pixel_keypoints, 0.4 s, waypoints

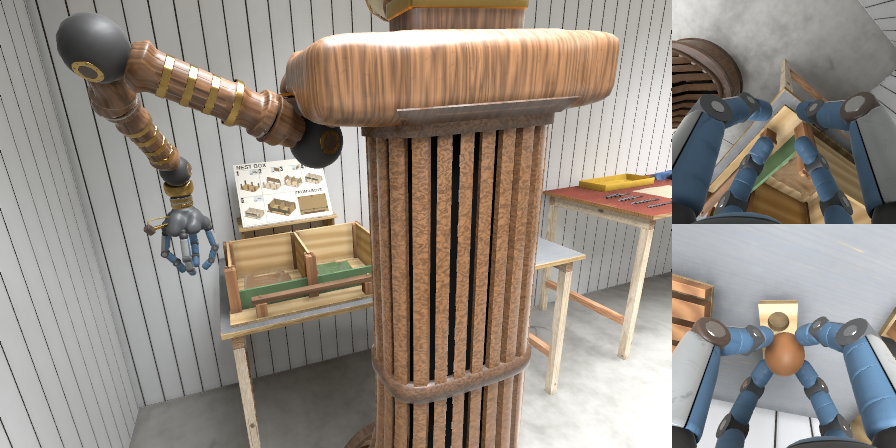R 282 -5 1811, 7 95 29, -98 0 20, 40, tips 0 -29 178, 30 0 179, 0 30 179, -29 0 179. L -421 122 1101, 7 95 29, -98 12 -18, 44, tips 0 32 179, 31 0 179, 0 -32 179, -31 0 179. Base. Camera 683, -7 -95 -30

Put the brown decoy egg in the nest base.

R553442473558479474548479472t500505498i493501497m500492497r508500496 L351503500345562499371558501t500500500i500500500m500500500r500500500 B500500500
